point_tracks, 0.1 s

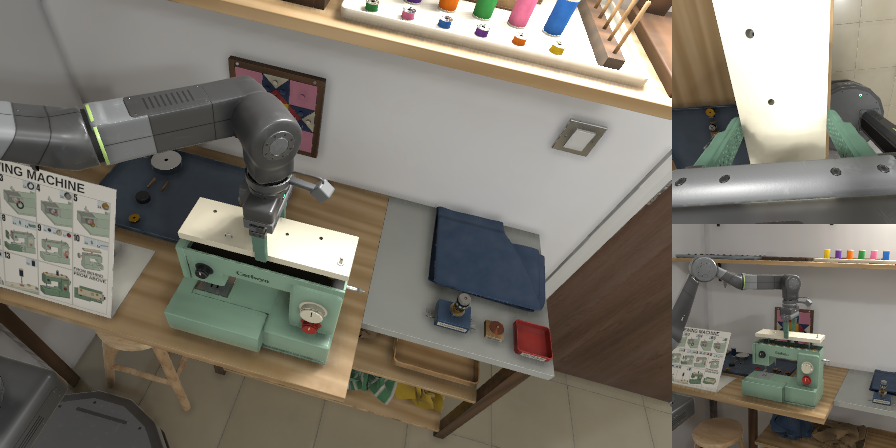R -115 17 728, -10 64 77, -23 73 -64, 87. Base. Camera 892, 12 -63 -77
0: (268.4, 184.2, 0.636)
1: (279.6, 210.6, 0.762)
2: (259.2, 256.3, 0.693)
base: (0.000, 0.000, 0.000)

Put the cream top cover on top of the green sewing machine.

0: (268.8, 186.1, 0.639)
1: (279.0, 214.0, 0.762)
2: (260.7, 255.4, 0.700)
